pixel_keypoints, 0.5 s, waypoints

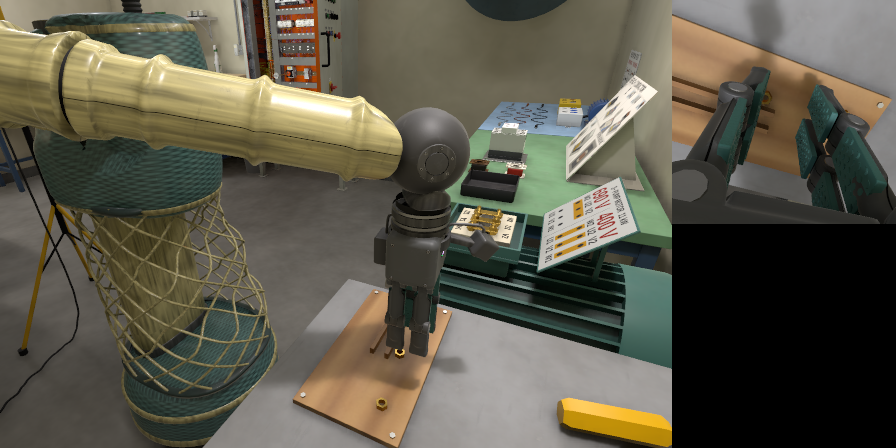R 98 133 496, 3 90 44, -41 41 -81, 34. Base. Camera 420, -3 -90 -44

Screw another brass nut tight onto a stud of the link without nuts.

R549602402544701420548755402 B500500500
